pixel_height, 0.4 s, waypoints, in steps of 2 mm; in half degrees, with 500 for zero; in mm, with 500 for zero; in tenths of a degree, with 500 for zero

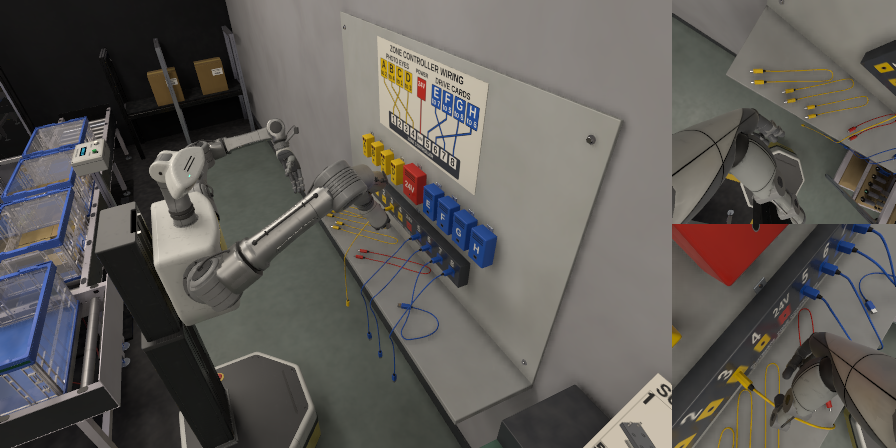R 71 927 1240, 1 66 75, 56 62 -55, 14, tips 16 28 122, 18 70 124, 7 47 80, -11 43 71. L -250 866 1448, 11 38 -92, -24 -89 -40, 104, tips 9 10 133, 25 -112 135, 6 -113 135, -11 -113 131. Base. Camera 1856, -6 60 80, 100 10 0

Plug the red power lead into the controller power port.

R376220461499467485496t501503500i500500500m500501500r500500499 L294180495500500500500i500500500m500500500 B500500500
